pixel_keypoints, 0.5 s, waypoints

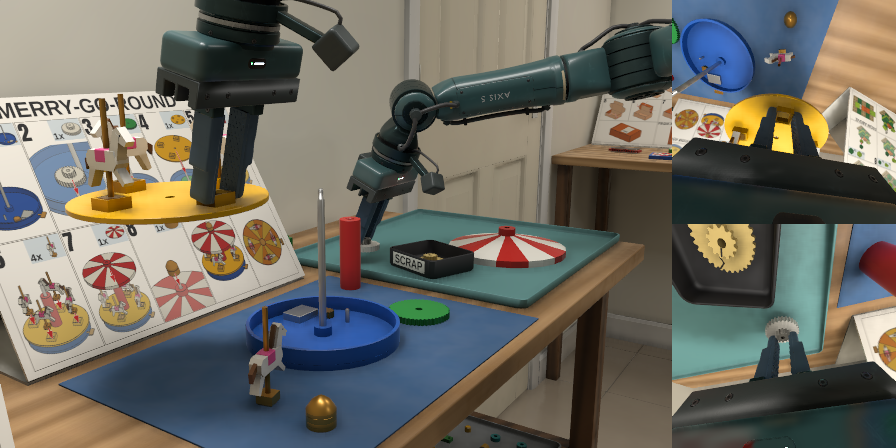R 41 13 1066, -31 84 43, -59 18 -79, 15. L -98 -33 587, -18 91 36, -61 18 -77, 22. Base. Camera 293, -1 -98 -22

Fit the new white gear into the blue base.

R568373448540484443534487452 L402221499373441514391436485 B500500500
